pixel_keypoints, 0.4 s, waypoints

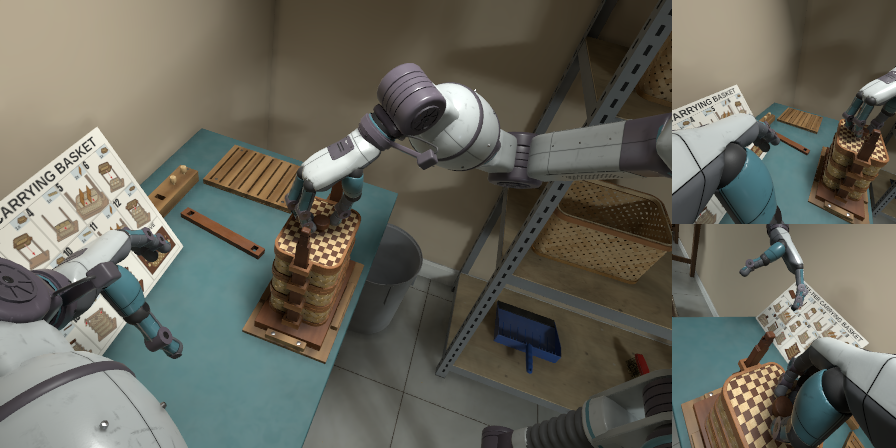R -23 -10 819, -14 69 71, -96 8 -27, 26, tips 21 35 153, 34 82 155, 9 81 154. L -230 96 630, 42 49 77, 35 69 -63, 119, tips 21 26 145, 30 -142 146, 5 -143 148. Base. Camera 795, 15 -71 -69

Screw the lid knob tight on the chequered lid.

R494408501491477513478501486t500499500i500499500m500500500 L258547500336669500324548500t501500500i500500500m500501500 B500500500
